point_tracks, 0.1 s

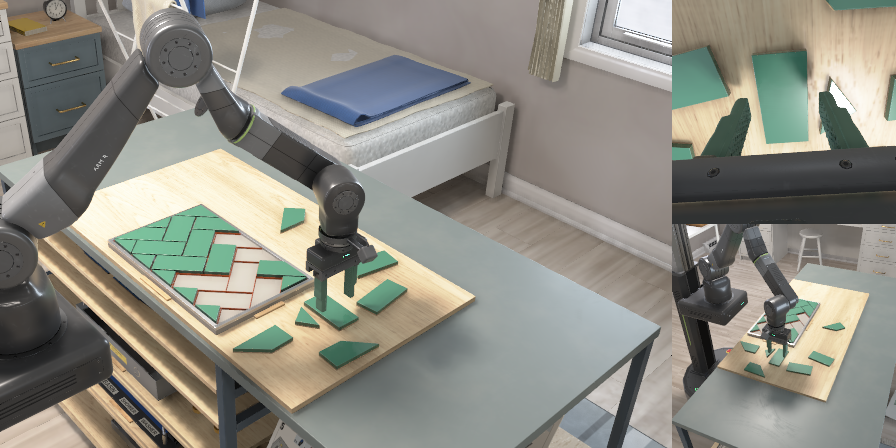R -1 137 1526, -3 85 52, -74 33 -58, 59. Base. Camera 970, 3 -85 -52
0: (336.4, 242.3, 1.464)
1: (349.8, 288.2, 1.549)
2: (318.3, 304.2, 1.503)
base: (0.000, 0.000, 0.000)

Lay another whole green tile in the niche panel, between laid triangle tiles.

0: (336.4, 245.7, 1.468)
1: (349.7, 291.3, 1.554)
2: (318.3, 307.4, 1.508)
